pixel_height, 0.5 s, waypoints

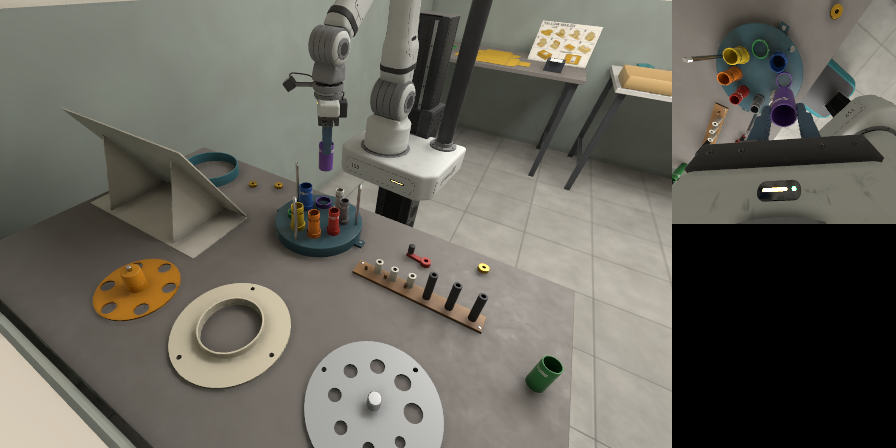R -7 365 757, 0 100 0, -6 0 100, 35. Base. Camera 578, 3 63 77, 100 -5 0

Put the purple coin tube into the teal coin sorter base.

R324175125500500501465 B500500500
